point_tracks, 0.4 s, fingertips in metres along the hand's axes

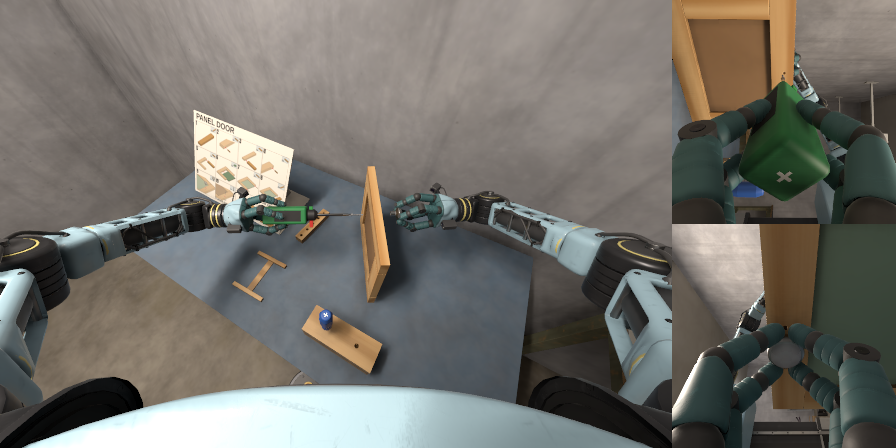R 163 -28 602, -100 5 -4, 0 57 82, 2, tips 19 -7 130, 19 11 130, -19 11 130, -19 -9 130. L -136 -22 601, 100 -1 1, 0 -57 -82, 18, tips 19 17 130, 19 -17 130, -19 -18 130, -19 18 130. Base. Head 0 55. Camera 719, 0 -57 -82
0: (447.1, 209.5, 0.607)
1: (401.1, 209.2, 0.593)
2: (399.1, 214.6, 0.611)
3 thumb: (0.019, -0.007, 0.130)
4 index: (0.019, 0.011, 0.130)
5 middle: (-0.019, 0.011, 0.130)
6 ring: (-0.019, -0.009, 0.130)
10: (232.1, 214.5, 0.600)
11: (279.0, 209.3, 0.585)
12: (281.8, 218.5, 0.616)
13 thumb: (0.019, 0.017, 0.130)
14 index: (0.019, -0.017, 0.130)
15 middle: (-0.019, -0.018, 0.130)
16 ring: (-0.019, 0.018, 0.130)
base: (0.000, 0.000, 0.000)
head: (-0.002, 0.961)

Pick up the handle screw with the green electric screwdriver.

0: (447.3, 209.5, 0.606)
1: (401.1, 209.4, 0.594)
2: (399.3, 214.3, 0.610)
3 thumb: (0.018, -0.002, 0.128)
4 index: (0.021, 0.001, 0.125)
5 middle: (-0.017, 0.001, 0.125)
6 ring: (-0.017, 0.002, 0.126)
10: (232.1, 214.5, 0.599)
11: (279.5, 211.0, 0.591)
12: (281.2, 216.6, 0.609)
13 thumb: (0.018, -0.008, 0.119)
14 index: (0.022, 0.020, 0.105)
15 middle: (-0.016, 0.021, 0.105)
16 ring: (-0.016, -0.021, 0.104)
head: (0.001, 0.961)
